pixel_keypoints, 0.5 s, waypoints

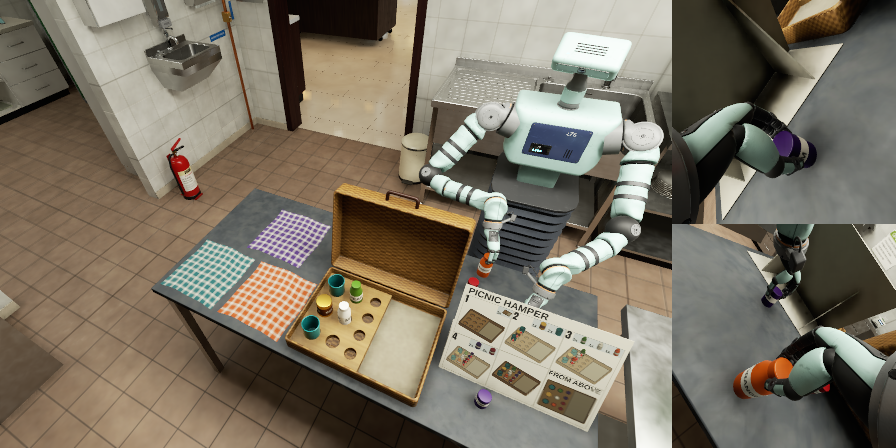R 575 126 1332, 4 71 70, -17 69 -70, 25, tips 13 20 104, 16 57 105, 3 57 105. L 628 325 1203, 4 72 70, 66 -54 52, 30, tips 12 -17 104, 18 -59 105, 3 -60 106. Base. Camera 1944, -5 -71 -70

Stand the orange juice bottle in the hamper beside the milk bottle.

R660515497651543493652552501t502532487i500478492m501488495 L696609495686634492682645499t503467487i499521494m501513496 B500500500
